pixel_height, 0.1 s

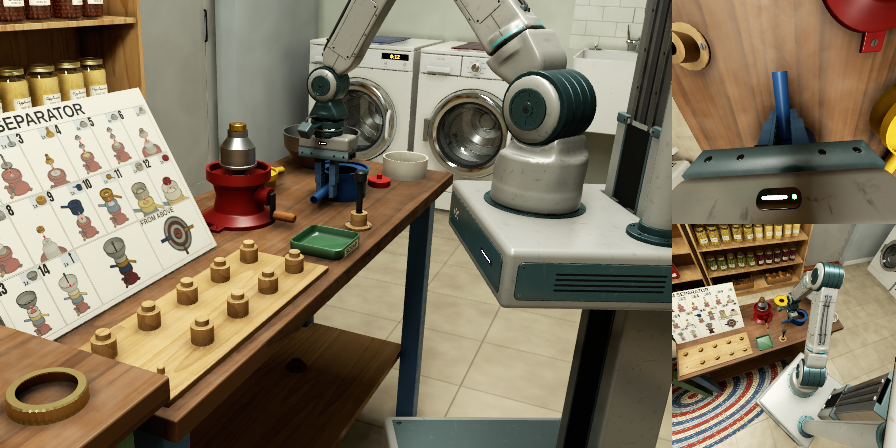R -6 421 1363, 1 100 0, -92 1 40, 16. Base. Camera 451, 1 34 94, 100 -3 0

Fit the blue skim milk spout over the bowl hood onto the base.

R325182047500500500484 B500500500
